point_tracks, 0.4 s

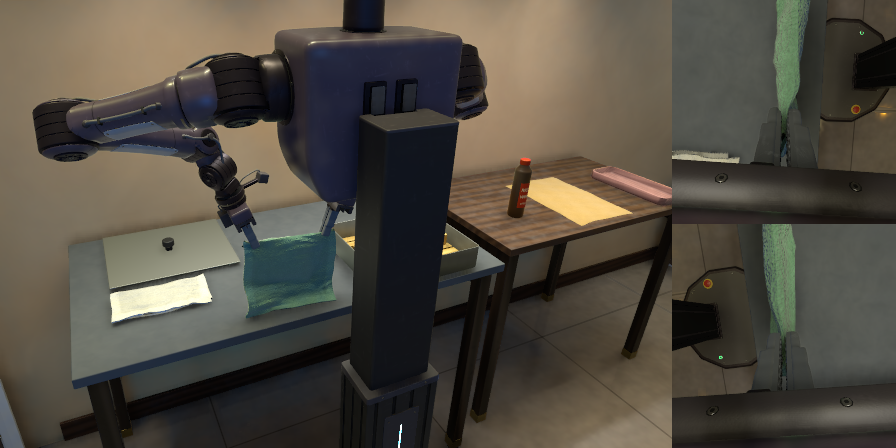R -27 16 1320, -33 90 29, -39 -41 82, 4. L -201 45 1254, 30 78 55, 39 42 -82, 4. Base. Camera 1630, 2 -89 -45
0: (339.8, 186.6, 1.284)
1: (326.1, 231.2, 1.310)
2: (322.7, 227.3, 1.329)
10: (233.1, 201.9, 1.188)
11: (254.3, 243.6, 1.244)
12: (251.7, 239.1, 1.264)
base: (0.000, 0.000, 0.000)

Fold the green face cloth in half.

0: (329.9, 199.7, 1.365)
1: (317.0, 241.1, 1.393)
2: (314.4, 237.9, 1.409)
10: (228.7, 215.0, 1.268)
11: (248.3, 253.2, 1.325)
12: (246.4, 249.6, 1.342)
